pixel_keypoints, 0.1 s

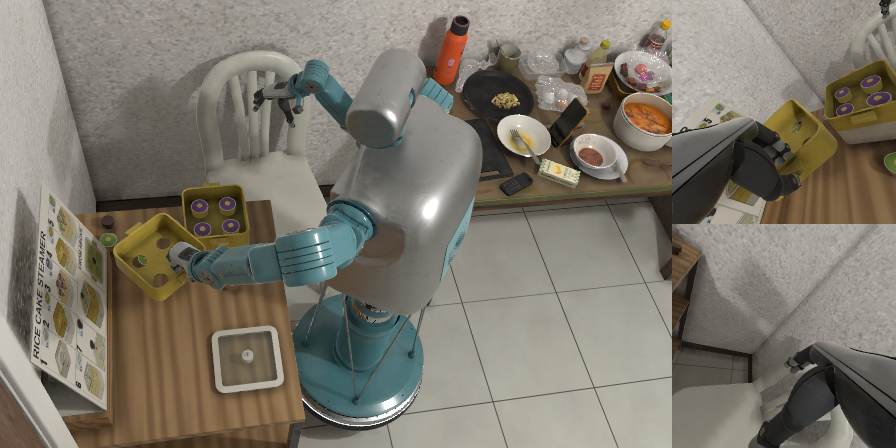R -177 -310 2026, -11 57 81, -88 -44 18, 96, tips 15 -12 123, 21 106 124, 4 106 125. L -338 111 1606, -20 51 84, 75 63 -20, 16, tips 15 -31 124, 24 -62 125, 7 -62 126. Base. Camera 1624, 12 -57 -81

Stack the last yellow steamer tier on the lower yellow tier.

L357509515359551515353541514t502484495i499508497m499510495 B500500500
